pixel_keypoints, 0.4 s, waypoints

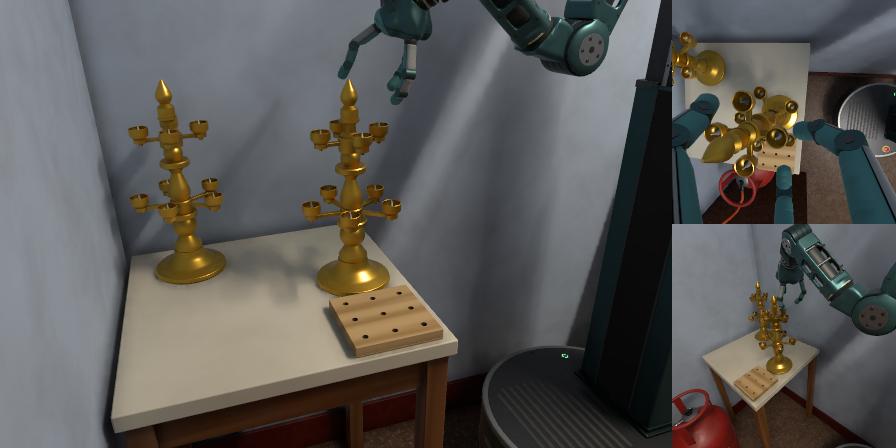R 91 -252 944, -21 79 58, 96 29 -4, 82, tips 0 -80 152, 17 10 152, -42 24 153. Base. Camera 1252, -3 -91 -41

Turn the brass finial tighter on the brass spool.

R518144457487254445543260436t500500500i500500500m499501501
